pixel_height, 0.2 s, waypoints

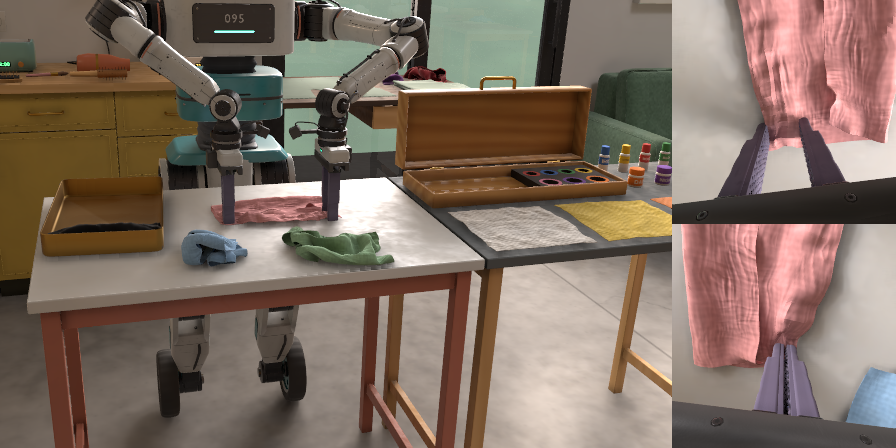R -226 605 1658, 1 100 0, 29 -1 -96, 2. L 5 605 1715, 1 100 0, -28 0 96, 36. Base. Camera 618, 1 35 94, 100 -3 0

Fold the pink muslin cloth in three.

R227217012500500500503 L329213011500500500499 B500500500
